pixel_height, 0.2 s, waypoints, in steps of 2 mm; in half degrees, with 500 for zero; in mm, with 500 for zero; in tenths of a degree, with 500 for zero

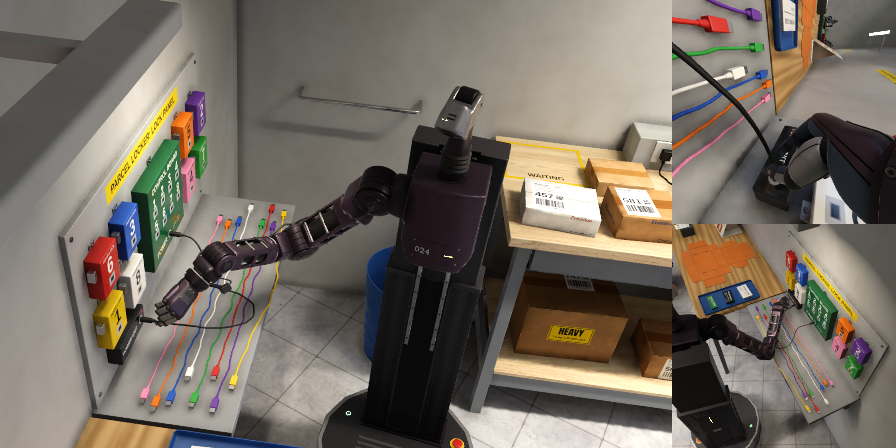R -327 1198 1203, -73 68 8, -10 0 -99, 6, tips 15 25 104, 14 51 105, 6 37 55, -8 35 49, -18 34 45. Base. Camera 2152, 5 59 80, 100 -8 0

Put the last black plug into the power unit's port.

R171318482500503500506t499497500i499506500m500499503r500500503l501498503 B500500500
